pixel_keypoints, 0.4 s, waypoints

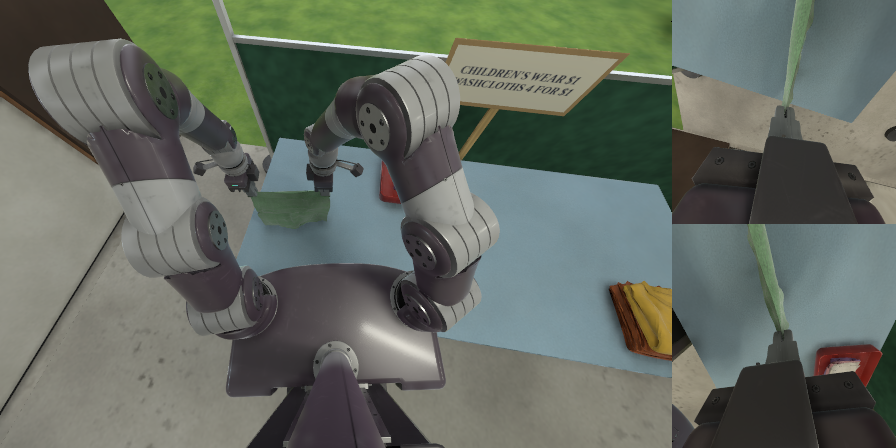R -33 -101 710, -2 38 92, 1 -92 38, 2. L -257 -100 709, 0 39 92, -2 92 -39, 2. Base. Camera 841, 0 -42 -91

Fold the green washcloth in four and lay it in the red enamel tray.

R486428448488467456488461452 L395430443412470452412464448 B500500500
